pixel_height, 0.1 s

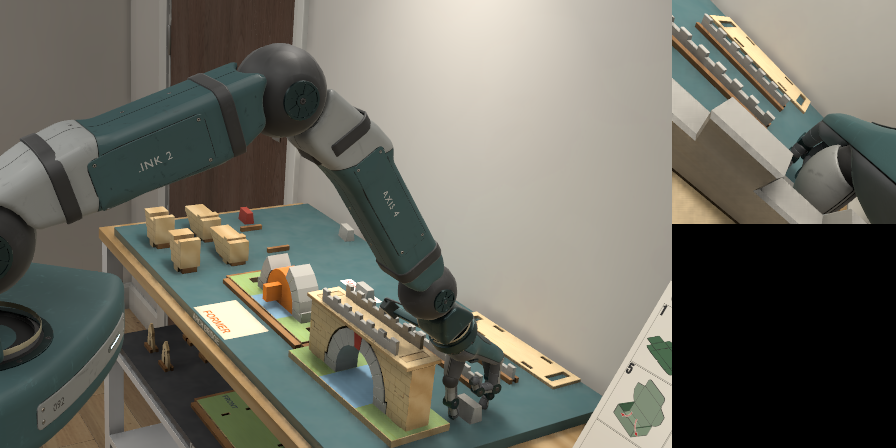R 242 696 1176, 1 100 -1, 84 0 54, 24, tips 15 20 124, 15 74 125, 6 43 74. Base. Camera 732, 2 35 94, 100 -7 0

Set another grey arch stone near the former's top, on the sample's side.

R468404037500500500495t500504500i500496500m500501500 B500500500
